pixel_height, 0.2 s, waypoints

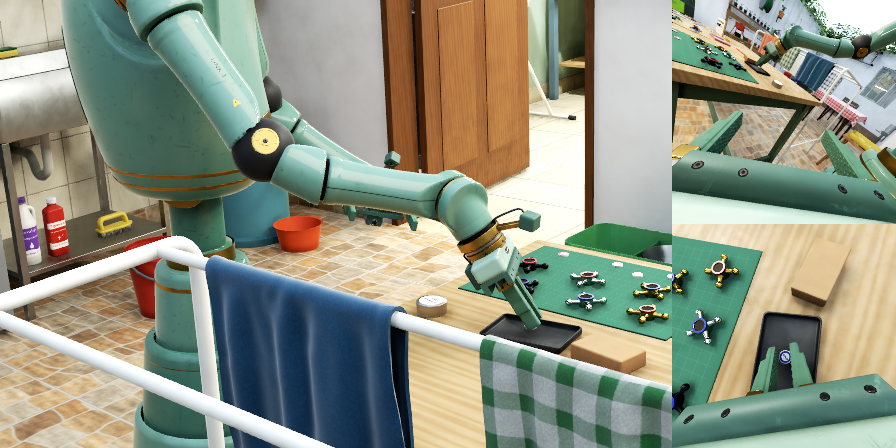R 249 645 1543, 50 86 -13, -26 0 -97, 17. L 49 633 2039, 8 7 -99, -96 -25 -10, 110. Camera 677, -2 30 95, 100 6 0

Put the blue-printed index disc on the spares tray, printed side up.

R531319027500500500499 L382218045
